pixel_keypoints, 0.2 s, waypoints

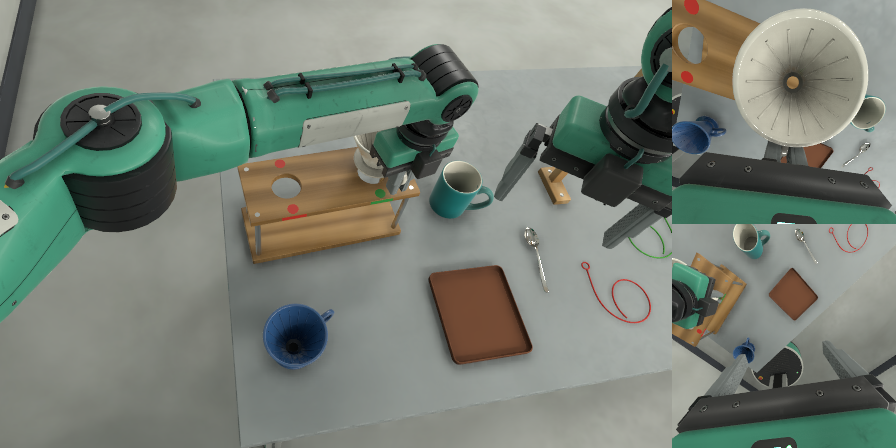R 234 -14 494, -13 51 85, 90 42 -12, 110. L 97 -63 741, -13 50 86, 89 -32 32, 8. Camera 786, 12 -51 -85

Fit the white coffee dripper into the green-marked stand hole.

R795365500662441500779518500 L579373510563443507552449510
